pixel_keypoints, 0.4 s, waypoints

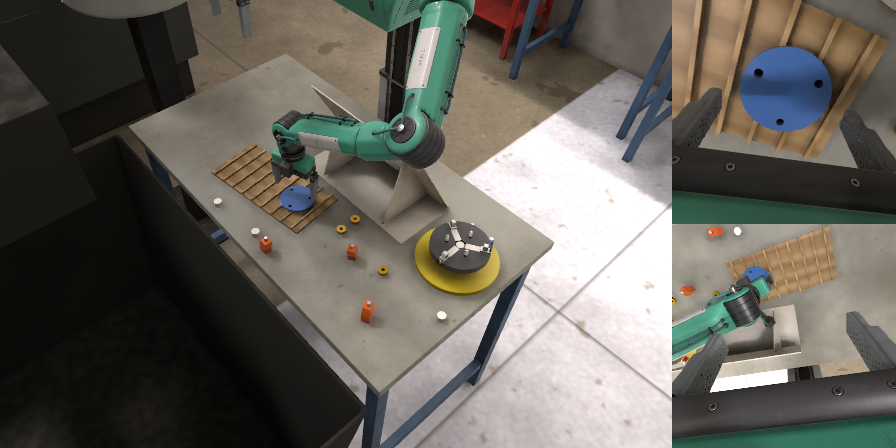R -229 -444 1194, 1 64 76, -65 -58 49, 110. L -112 -104 1526, 1 64 77, 85 40 -34, 110. Base. Camera 2023, -1 -65 -76

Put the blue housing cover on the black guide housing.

R386126500 L457411520480470518441445518 B500500500
